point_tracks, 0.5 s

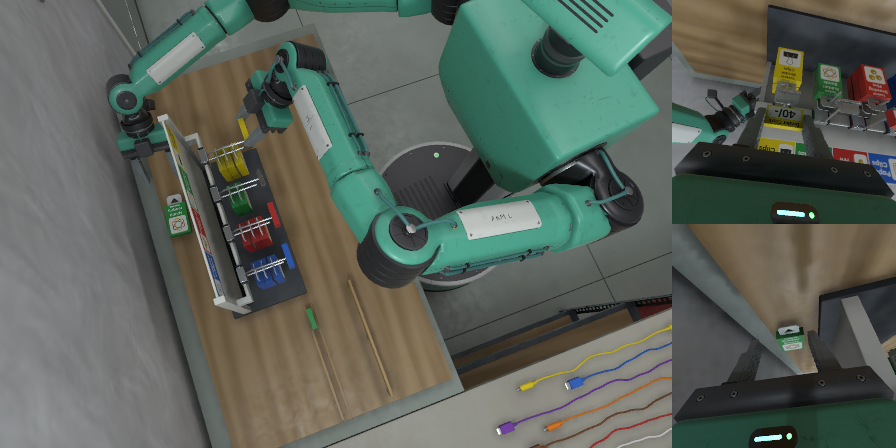R -420 -117 1162, 15 77 62, 97 -25 7, 62. L -184 -194 991, -59 40 70, 35 91 -22, 48. Base. Camera 2051, 1 -24 -97
0: (140.3, 130.1, 1.087)
1: (143.4, 178.6, 1.159)
2: (177.2, 170.4, 1.165)
10: (274.4, 93.9, 0.906)
11: (250.3, 142.6, 0.983)
12: (240.1, 113.9, 0.998)
base: (0.000, 0.000, 0.000)

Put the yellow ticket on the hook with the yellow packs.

0: (145.9, 143.3, 1.081)
1: (148.3, 191.2, 1.152)
2: (182.3, 183.1, 1.159)
10: (274.6, 93.5, 0.906)
11: (250.0, 141.2, 0.984)
12: (240.6, 114.6, 0.998)
